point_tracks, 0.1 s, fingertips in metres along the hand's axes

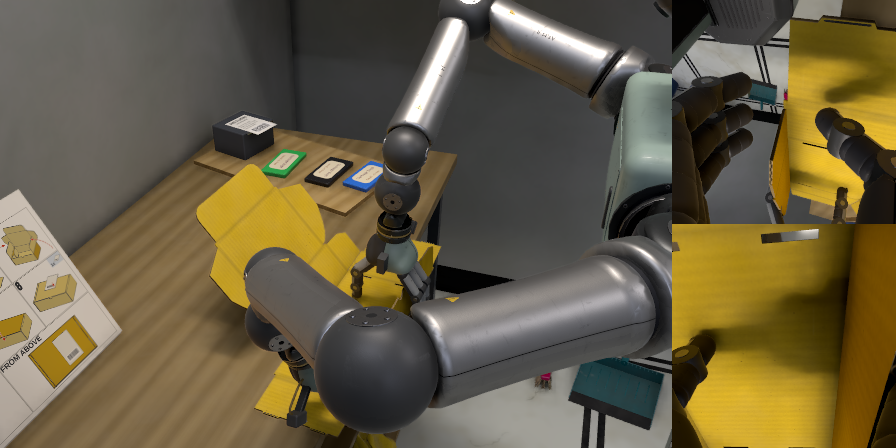R 95 140 1237, -3 83 55, 91 25 -33, 101, tips 0 -60 145, 23 58 147, 0 58 147, -23 58 147. L 20 258 1012, 42 58 70, -84 -6 55, 45, tips 0 32 145, 23 -31 147, 0 -30 146, -23 -31 147. Base. Camera 799, -2 -84 -54
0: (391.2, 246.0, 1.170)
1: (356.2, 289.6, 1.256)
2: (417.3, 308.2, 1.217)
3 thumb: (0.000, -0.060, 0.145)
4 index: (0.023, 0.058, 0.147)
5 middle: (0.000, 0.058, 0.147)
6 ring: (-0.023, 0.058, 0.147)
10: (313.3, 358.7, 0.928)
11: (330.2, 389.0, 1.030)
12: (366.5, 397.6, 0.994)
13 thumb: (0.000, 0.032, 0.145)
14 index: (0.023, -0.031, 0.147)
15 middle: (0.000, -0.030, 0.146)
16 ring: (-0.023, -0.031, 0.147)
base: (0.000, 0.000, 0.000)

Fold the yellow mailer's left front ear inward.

0: (390.0, 248.7, 1.175)
1: (360.9, 294.5, 1.258)
2: (414.3, 309.2, 1.222)
3 thumb: (0.000, -0.055, 0.146)
4 index: (0.023, 0.057, 0.147)
5 middle: (0.000, 0.058, 0.146)
6 ring: (-0.023, 0.057, 0.147)
10: (312.3, 345.5, 0.953)
11: (329.7, 376.8, 1.054)
12: (364.6, 384.5, 1.019)
15 middle: (0.000, -0.031, 0.147)
16 ring: (-0.023, -0.030, 0.147)
